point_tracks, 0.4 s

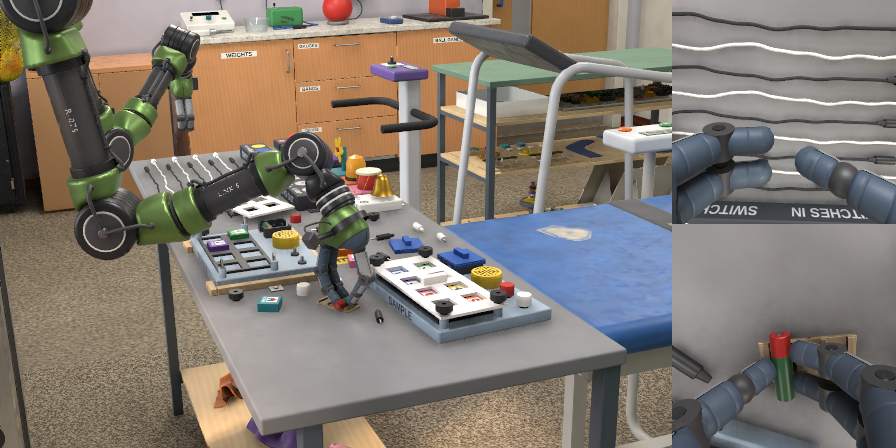R 16 117 1496, 3 95 30, -77 -17 62, 9, tips 0 -14 145, 12 12 146, -12 12 147. L -380 -234 2291, 3 95 30, -27 -28 92, 13, tips 0 15 129, 12 -14 130, -12 -14 131. Base. Camera 1387, -3 -95 -30
0: (342.7, 224.6, 1.460)
1: (351.5, 296.3, 1.487)
2: (338.0, 292.5, 1.505)
3: (0.000, -0.014, 0.145)
4: (0.012, 0.012, 0.146)
5: (-0.012, 0.012, 0.147)
10: (179.8, 82.1, 2.255)
11: (182.9, 128.6, 2.306)
12: (184.4, 131.1, 2.276)
13: (0.000, 0.015, 0.129)
14: (0.012, -0.014, 0.130)
15: (-0.012, -0.014, 0.131)
base: (0.000, 0.000, 0.000)

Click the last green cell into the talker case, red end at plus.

0: (342.5, 218.0, 1.457)
1: (349.3, 289.4, 1.486)
2: (339.8, 286.7, 1.499)
3: (0.000, -0.010, 0.143)
4: (0.012, 0.009, 0.145)
5: (-0.012, 0.008, 0.145)
10: (179.7, 82.1, 2.255)
11: (182.9, 128.6, 2.306)
12: (184.4, 131.0, 2.276)
14: (0.012, -0.015, 0.130)
